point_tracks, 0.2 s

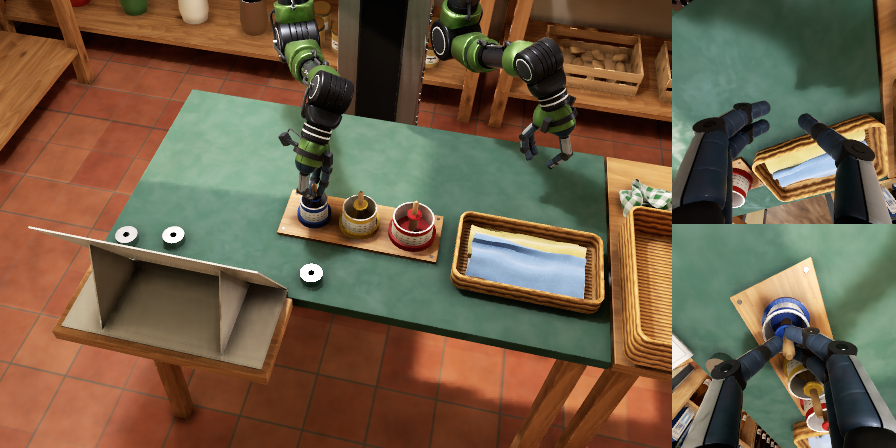R -50 -73 1489, -1 64 76, 52 -65 56, 1, tips 0 -9 145, 12 9 146, -12 9 146. L 461 -150 1523, -1 65 76, 73 53 -44, 31, tips 0 25 145, 12 -23 146, -12 -23 147. Base. Camera 1187, 1 -65 -76
0: (311.5, 150.1, 1.398)
1: (309.7, 192.9, 1.484)
2: (314.9, 186.9, 1.495)
3: (0.000, -0.009, 0.145)
4: (0.012, 0.009, 0.146)
5: (-0.012, 0.009, 0.146)
10: (554.4, 115.0, 1.432)
11: (550.4, 161.7, 1.512)
12: (530.9, 150.7, 1.534)
13: (0.000, 0.025, 0.145)
14: (0.012, -0.023, 0.146)
15: (-0.012, -0.023, 0.147)
base: (0.000, 0.000, 0.000)

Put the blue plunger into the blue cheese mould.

0: (311.5, 150.1, 1.398)
1: (307.5, 195.4, 1.479)
2: (317.0, 184.4, 1.500)
3: (0.000, -0.019, 0.145)
4: (0.012, 0.018, 0.146)
5: (-0.012, 0.018, 0.146)
10: (554.4, 115.0, 1.431)
11: (550.4, 161.7, 1.512)
12: (530.9, 150.7, 1.534)
14: (0.012, -0.024, 0.147)
15: (-0.012, -0.024, 0.146)
